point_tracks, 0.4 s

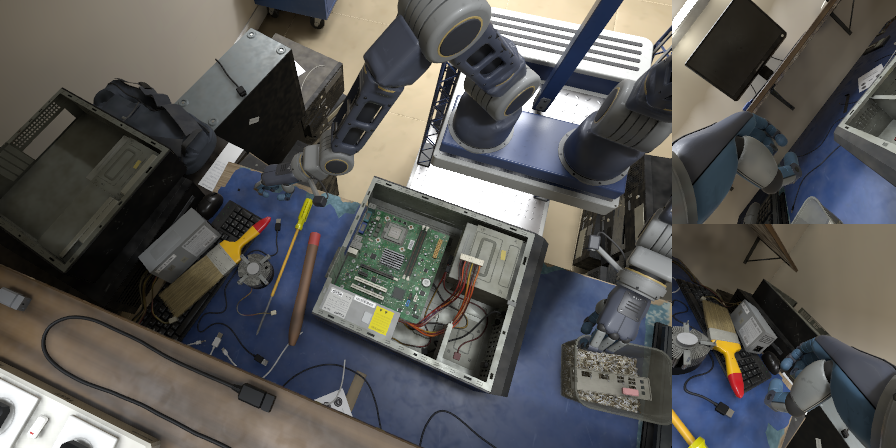R -151 -64 900, -27 49 83, -96 -20 -19, 9, tips 14 23 91, 15 53 92, 5 36 62, -9 34 55. L 432 201 664, -19 69 70, 51 -54 67, 6, tips 15 -26 90, 15 -53 91, 5 -37 62, -8 -34 55. Camera 959, -7 -36 -93
0: (278.4, 164.8, 0.801)
1: (277.3, 197.5, 0.903)
2: (265.1, 194.9, 0.898)
3: (0.014, 0.023, 0.091)
4: (0.015, 0.053, 0.092)
5: (0.005, 0.036, 0.062)
6: (-0.009, 0.034, 0.055)
10: (632.7, 300.3, 0.580)
11: (582.7, 332.6, 0.672)
12: (581.6, 343.6, 0.655)
13: (0.015, -0.026, 0.090)
14: (0.015, -0.053, 0.091)
15: (0.005, -0.037, 0.062)
16: (-0.008, -0.034, 0.055)

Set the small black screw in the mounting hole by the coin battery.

0: (240.6, 153.7, 0.851)
1: (252.6, 182.5, 0.959)
2: (241.5, 181.9, 0.957)
3: (0.015, 0.024, 0.090)
4: (0.015, 0.052, 0.092)
5: (0.005, 0.037, 0.063)
6: (-0.008, 0.034, 0.055)
10: (632.6, 300.4, 0.580)
11: (582.7, 332.6, 0.672)
12: (581.6, 343.7, 0.655)
14: (0.015, -0.052, 0.091)
